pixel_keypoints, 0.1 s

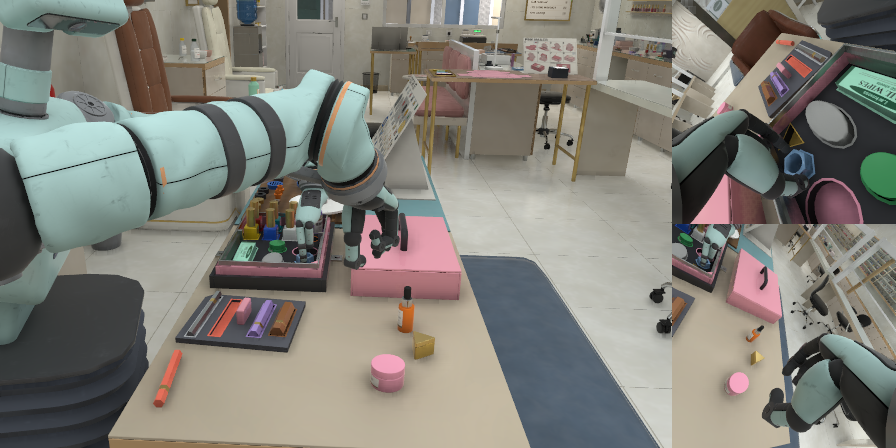R 38 45 663, -1 94 35, 61 -27 74, 11, tips 14 23 90, 15 56 92, 5 37 62. L -56 52 1074, -3 92 38, 4 -38 92, 19, tips 13 -16 104, 13 -61 105, 4 -34 54. Base. Camera 466, 2 -94 -35

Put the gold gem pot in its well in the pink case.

R537403500526563502539552497t500499500i500500500m500500500 L471432488471520491471535484t500504500i500495500m501498505 B500500500
